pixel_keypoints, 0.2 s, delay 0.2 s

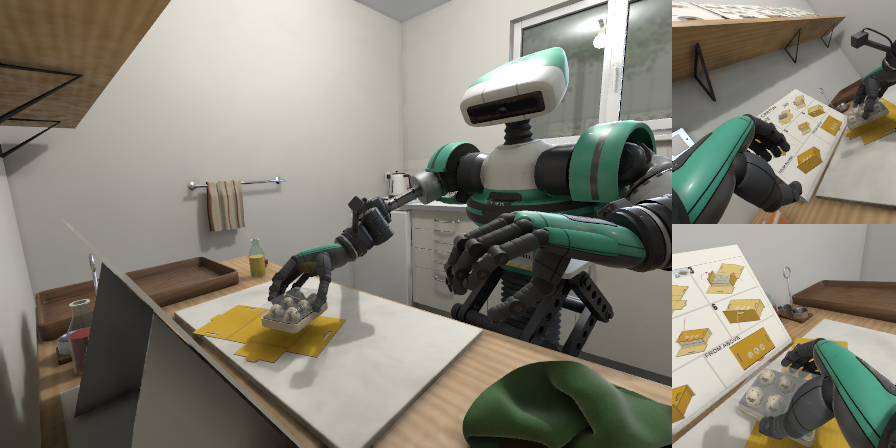R -73 139 576, -28 79 -54, -94 -10 33, 72, tips 17 3 125, 21 91 126, 4 90 125, -12 89 122, -28 92 108. L 152 75 339, -61 76 25, 78 63 -2, 41, tips 15 -19 124, 21 -75 125, 4 -75 125, -12 -76 122, -28 -78 109. Base. Camera 1162, -5 -99 -16

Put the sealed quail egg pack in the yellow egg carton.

R466536555465618567429608550t495522499i500489500m500498500r500500500l501498500 L727476500664633500615575500t500500500i500500500m500500500r500500500l500500500 B500500500
